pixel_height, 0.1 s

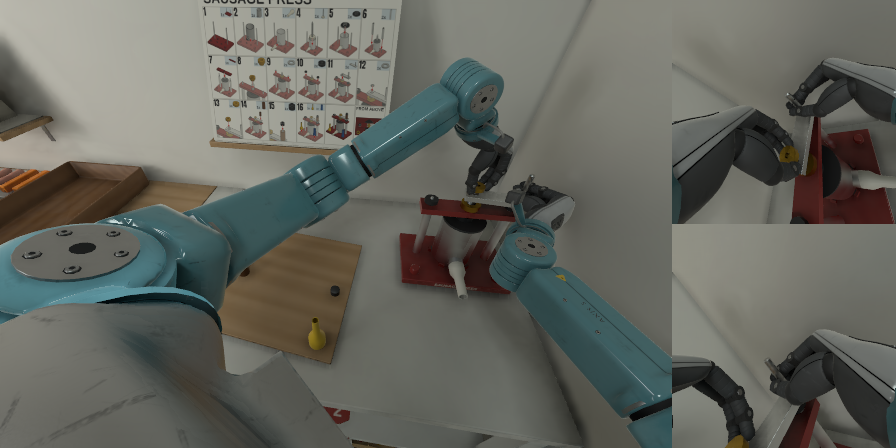R 381 315 450, 3 16 99, 99 -13 -1, 0, tips 16 36 123, 23 47 125, 5 46 123. L 295 317 466, -1 100 0, -88 -1 -47, 23, tips 16 -28 124, 23 -66 125, 6 -65 125. Base. Head 47 42. Camera 552, 0 67 74, 100 0 0

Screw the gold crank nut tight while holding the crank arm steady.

R523188237500500500500t502515494i496488494m500500500 L478184236500550499484t500488497i500506499m500507498 B500500500
